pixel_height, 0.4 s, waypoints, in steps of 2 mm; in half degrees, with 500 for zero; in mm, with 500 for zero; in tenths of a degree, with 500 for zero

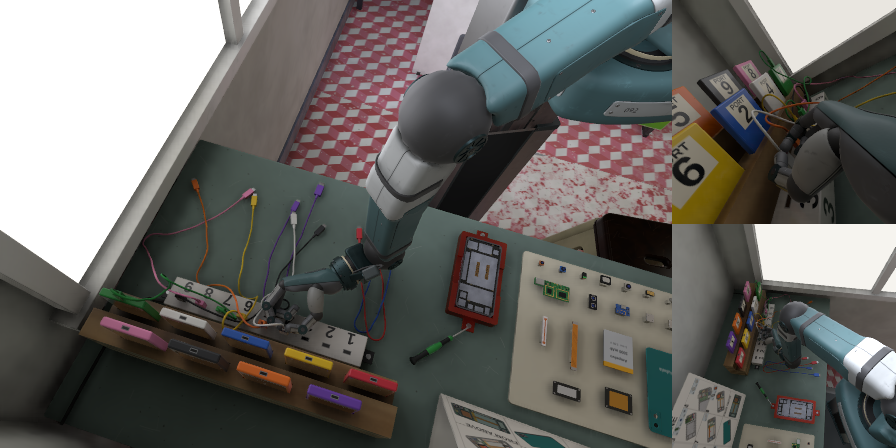R -39 740 158, -35 23 -91, -93 0 36, 0, tips 19 37 105, 20 55 107, 6 44 71. Base. Camera 1599, 7 89 45, 100 -7 0

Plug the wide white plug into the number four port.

R281332429500500500504t498496501i499506501m500500502 B500500500
